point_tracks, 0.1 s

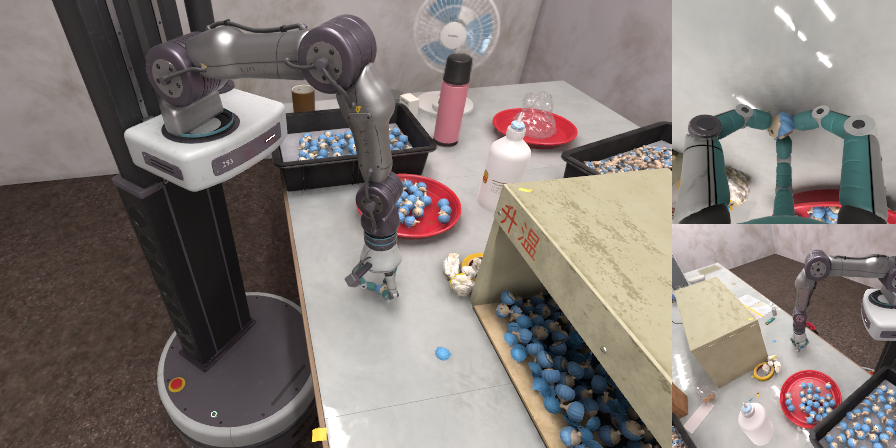R 91 131 832, 8 79 60, -36 -54 76, 22, tips 0 -19 110, 15 8 110, -15 9 111. Camera 646, -1 -77 -64
0: (379.7, 242.8, 0.759)
1: (385.3, 296.0, 0.815)
2: (376.0, 281.8, 0.848)
3: (0.000, -0.019, 0.110)
4: (0.015, 0.008, 0.110)
5: (-0.015, 0.009, 0.111)

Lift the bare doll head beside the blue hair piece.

0: (379.5, 246.0, 0.764)
1: (385.3, 297.7, 0.822)
2: (375.8, 285.0, 0.851)
3: (0.000, -0.018, 0.109)
4: (0.014, 0.007, 0.109)
5: (-0.014, 0.008, 0.110)
